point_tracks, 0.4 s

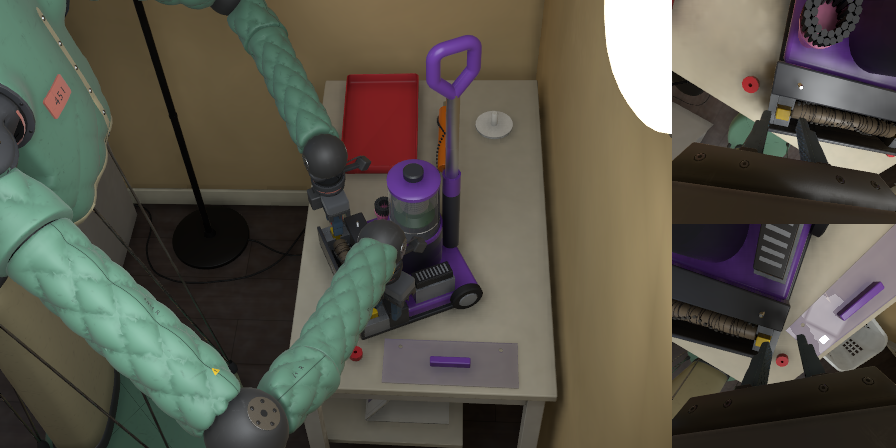R 100 164 1843, 9 62 78, 78 45 -44, 36. L -4 -4 1999, 9 62 78, 34 72 -61, 36. Base. Camera 1652, -8 -62 -78
0: (383.2, 271.2, 1.750)
1: (374.5, 299.7, 1.856)
2: (397.5, 313.6, 1.831)
10: (328.2, 184.6, 1.905)
11: (337.8, 230.8, 1.982)
12: (329.0, 211.9, 2.016)
base: (0.000, 0.000, 0.000)

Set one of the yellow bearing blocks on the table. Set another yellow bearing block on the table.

0: (367.4, 265.4, 1.768)
1: (365.4, 290.2, 1.879)
2: (376.4, 311.7, 1.845)
10: (328.1, 184.4, 1.906)
11: (337.7, 230.7, 1.982)
12: (328.9, 211.8, 2.016)
